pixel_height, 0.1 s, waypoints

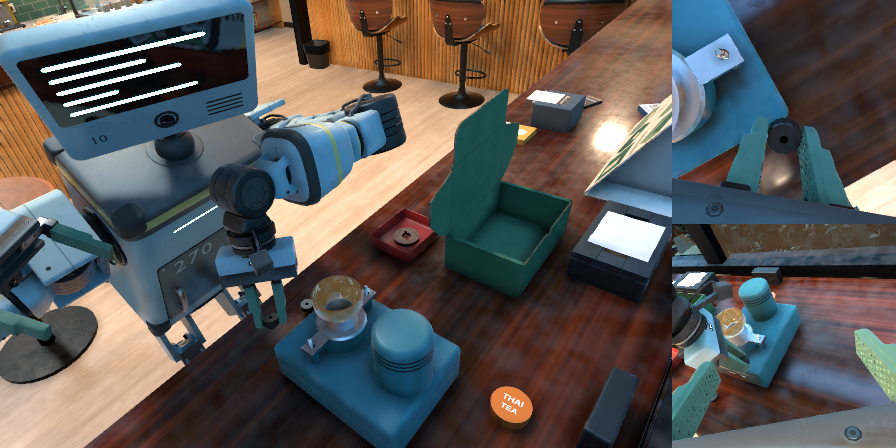R -347 328 365, 89 42 -15, -19 7 -98, 110. L -165 513 461, 2 97 -26, -99 -1 -11, 26. Base. Camera 650, -7 60 80, 99 12 0

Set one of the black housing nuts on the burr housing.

R072285322 L273318151503495501493 B500500501
